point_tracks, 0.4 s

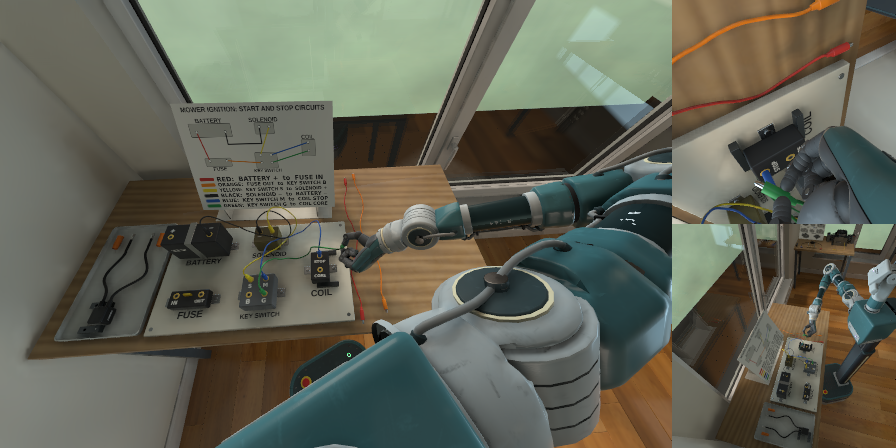R 10 59 594, -78 -24 58, -14 97 20, 0, tips 18 35 106, 19 56 108, 6 45 63, -10 43 56, -22 42 51. Base. Head -29 57. Camera 645, 0 -54 -84
0: (379.5, 260.4, 0.525)
1: (339.5, 241.6, 0.592)
2: (338.4, 248.9, 0.597)
3: (0.018, 0.035, 0.106)
4: (0.019, 0.056, 0.108)
5: (0.006, 0.045, 0.063)
6: (-0.010, 0.043, 0.056)
7: (-0.022, 0.042, 0.051)
base: (0.000, 0.000, 0.000)
head: (-0.499, 1.001)

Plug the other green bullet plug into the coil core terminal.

0: (375.7, 282.1, 0.523)
1: (336.6, 255.4, 0.580)
2: (333.7, 262.4, 0.582)
3: (0.018, 0.039, 0.105)
4: (0.020, 0.053, 0.106)
head: (-0.498, 1.000)
